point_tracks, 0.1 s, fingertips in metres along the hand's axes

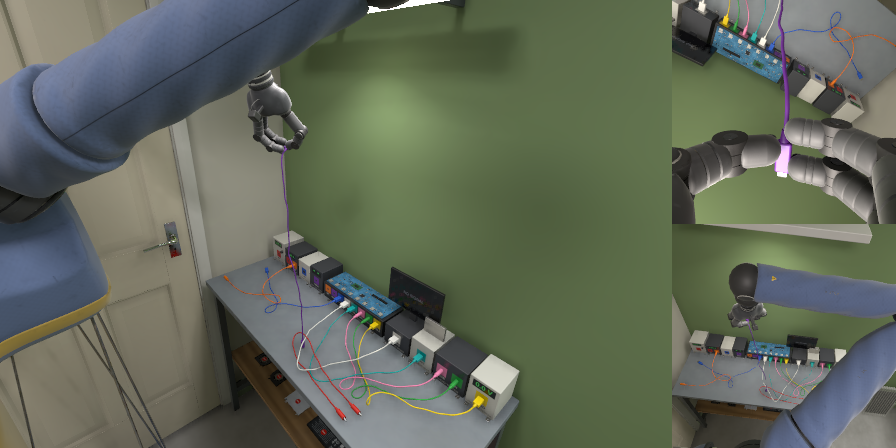R -134 -204 896, 21 66 72, -92 -12 38, 3, tips 0 -14 159, 15 10 162, -15 14 161. Base. Camera 814, 1 -91 -41
0: (269.5, 106.0, 0.810)
1: (289.0, 146.9, 0.892)
2: (281.5, 146.6, 0.901)
3 thumb: (0.000, -0.014, 0.159)
4 index: (0.015, 0.010, 0.162)
5 middle: (-0.015, 0.014, 0.161)
base: (0.000, 0.000, 0.000)

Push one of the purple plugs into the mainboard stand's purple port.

0: (269.3, 102.1, 0.805)
1: (288.6, 143.7, 0.888)
2: (282.1, 143.4, 0.895)
3 thumb: (0.000, 0.006, 0.145)
4 index: (0.015, -0.009, 0.149)
5 middle: (-0.015, -0.004, 0.150)
